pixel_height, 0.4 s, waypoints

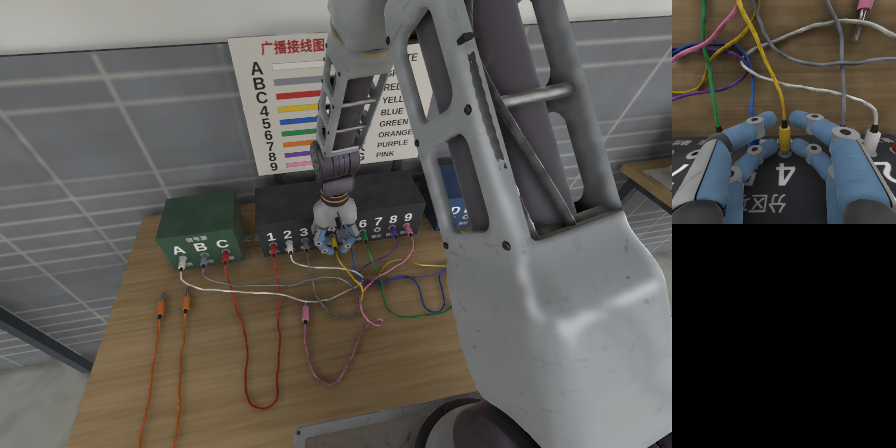R -2 580 480, 0 100 0, -98 0 -20, 13, tips 18 -16 146, 18 14 146, -18 15 146, -18 -15 146. Base. Head -10 47. Camera 637, 0 73 68, 100 0 0

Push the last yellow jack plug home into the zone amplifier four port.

R334244053502500500506t500498500i500504501m500503501r500497501 B500500500
